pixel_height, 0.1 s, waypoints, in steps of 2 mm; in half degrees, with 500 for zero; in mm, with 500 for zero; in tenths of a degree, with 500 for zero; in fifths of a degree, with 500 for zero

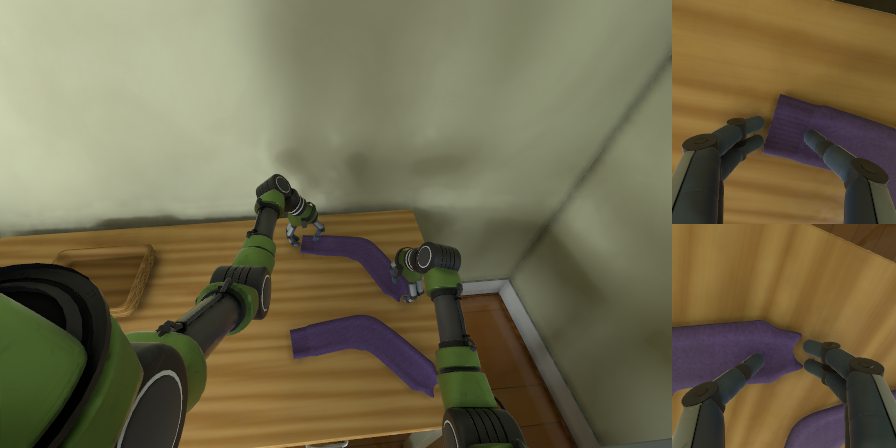R 193 793 483, -1 100 1, 50 1 -87, 42, tips 0 -30 146, 12 29 147, -12 29 146. L -100 793 669, 1 100 1, 99 -1 17, 43, tips 0 31 145, 12 -29 146, -12 -30 147. Base. Head 21 47. Camera 1566, 0 73 68, 100 0 0

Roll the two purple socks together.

R401289380501500499501t500500500i500500500m500500500 L305240380500499500501t500500500i500500500m500500500 B500500500 E500501
